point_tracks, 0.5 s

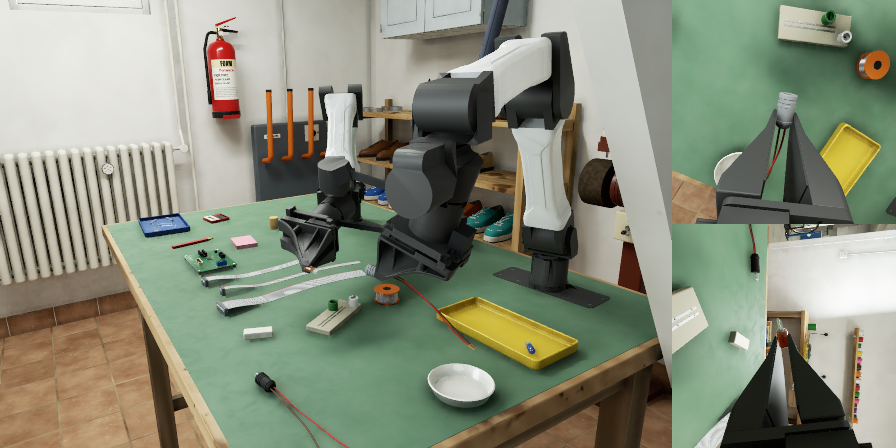R -42 64 780, -48 47 -74, -6 -86 -51, 9. L 64 62 682, -20 83 53, 58 -33 74, 15. Camera 372, -3 -96 -27
0: (343.8, 226.9, 0.869)
1: (308.8, 271.5, 0.787)
2: (307.3, 256.5, 0.773)
10: (406.5, 192.7, 0.619)
11: (388.7, 263.6, 0.695)
12: (375.6, 273.8, 0.669)

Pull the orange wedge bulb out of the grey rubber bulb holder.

0: (361.7, 208.9, 0.879)
1: (341.1, 268.3, 0.820)
2: (338.7, 259.6, 0.802)
10: (403.9, 185.6, 0.597)
11: (379.9, 264.6, 0.662)
12: (368.1, 269.2, 0.645)
